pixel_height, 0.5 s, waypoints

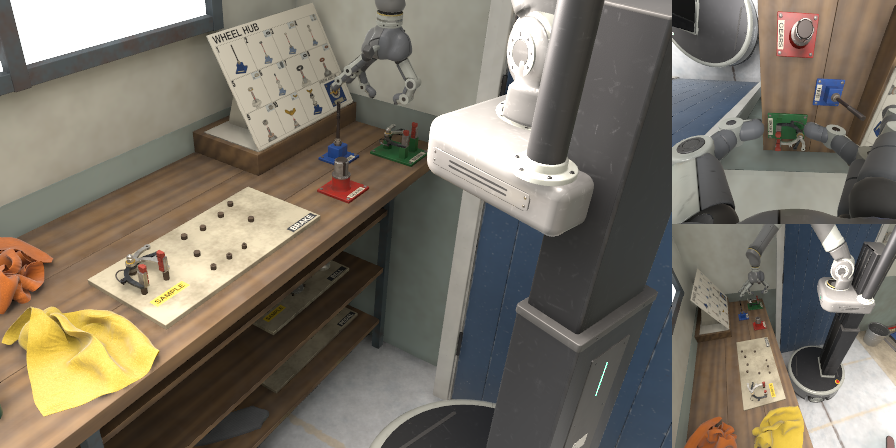R 128 563 1441, 0 100 0, -82 0 58, 49, tips 0 -37 159, 30 124 157, 0 35 162, -30 125 157. Base. Camera 768, 1 54 84, 100 -2 0

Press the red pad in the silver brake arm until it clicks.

done
